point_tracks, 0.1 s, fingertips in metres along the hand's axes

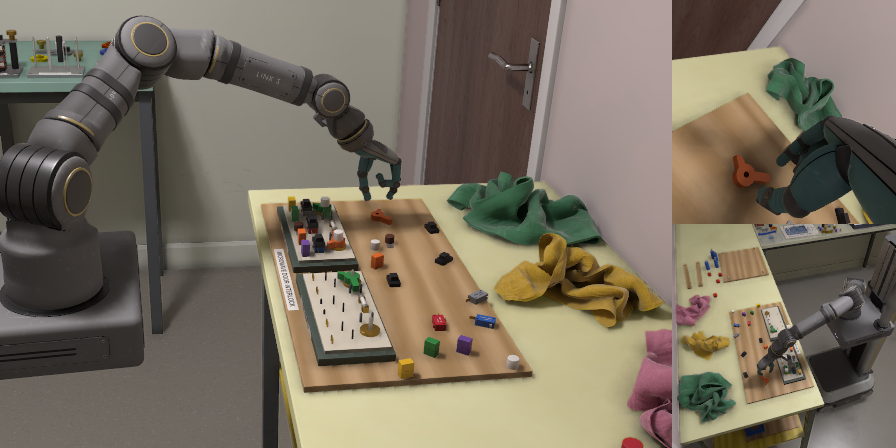R 77 -53 1558, -5 91 42, 97 -6 24, 16, tips 13 19 105, 13 60 105, 5 36 62. Base. Camera 676, 4 -90 -43
0: (382.5, 129.1, 1.507)
1: (368.2, 193.8, 1.553)
2: (387.6, 192.7, 1.562)
3 thumb: (0.013, 0.019, 0.105)
4 index: (0.013, 0.060, 0.105)
5 middle: (0.005, 0.036, 0.062)
base: (0.000, 0.000, 0.000)

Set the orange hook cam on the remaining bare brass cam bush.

0: (382.5, 136.2, 1.518)
1: (368.2, 199.7, 1.566)
2: (387.8, 199.1, 1.572)
